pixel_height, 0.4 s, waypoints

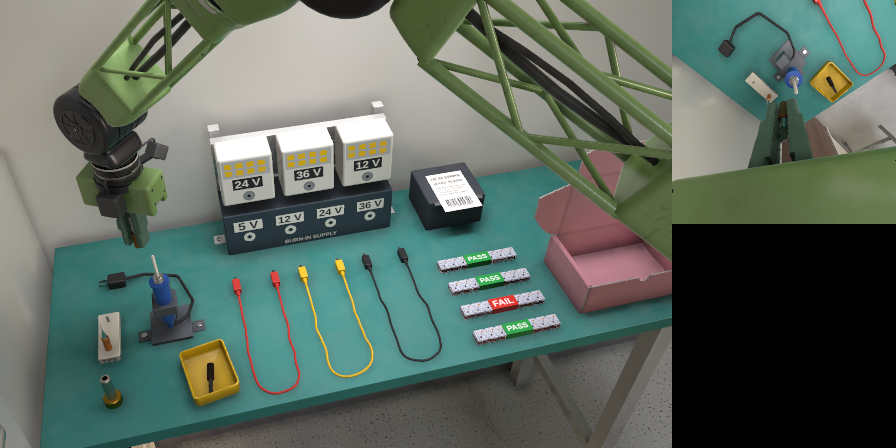R -306 720 746, -1 100 0, 97 1 -24, 11. Base. Camera 931, 0 67 74, 100 0 0

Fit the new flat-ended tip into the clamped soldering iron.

R150248202501499499489 B500500500
